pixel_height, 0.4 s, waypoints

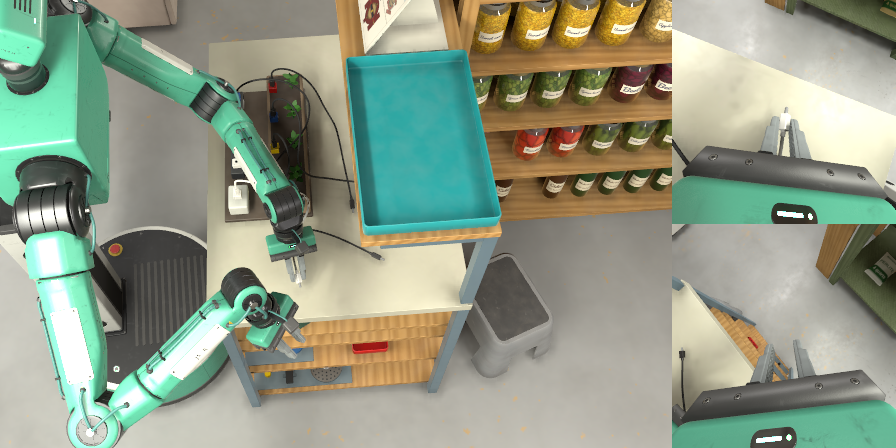R -104 1446 499, 41 89 -21, -44 -1 -90, 28. L -114 1597 730, 11 90 -42, -97 -1 -26, 15. Base. Camera 1649, -1 88 48, 100 1 0

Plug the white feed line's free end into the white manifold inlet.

R294344202499500500500 L296272059501501501485 B500500500
